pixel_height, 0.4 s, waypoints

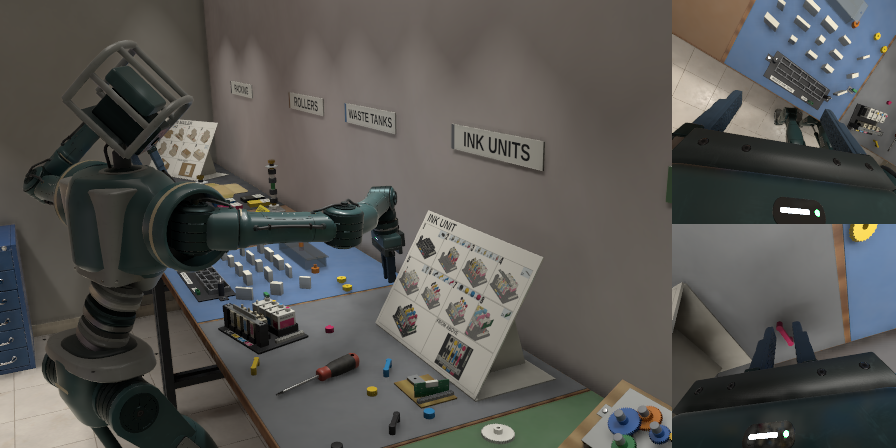R 115 631 1768, 7 100 2, -25 -1 97, 24. L -536 384 2016, 34 93 11, 67 -16 -73, 110. Base. Camera 703, -1 27 96, 100 4 0

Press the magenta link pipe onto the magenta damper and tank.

R405278059501464497500 L152171319 B500500500
